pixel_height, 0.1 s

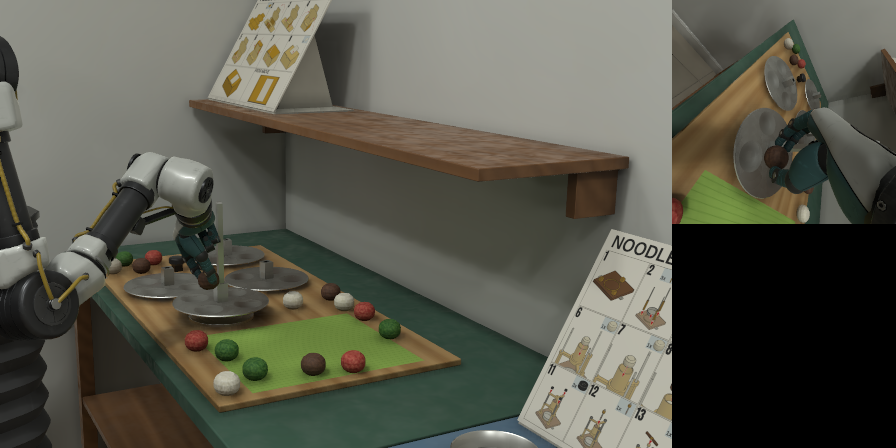R -228 430 1519, 35 92 19, -46 -1 89, 28, tips 15 22 124, 24 65 126, 6 66 125, -10 42 58, -22 41 53. Base. Camera 540, 0 22 98, 100 -1 0

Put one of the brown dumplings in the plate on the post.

R204292074499500501485t501507499i499496499m500498499r500500500l500500500 B500500500
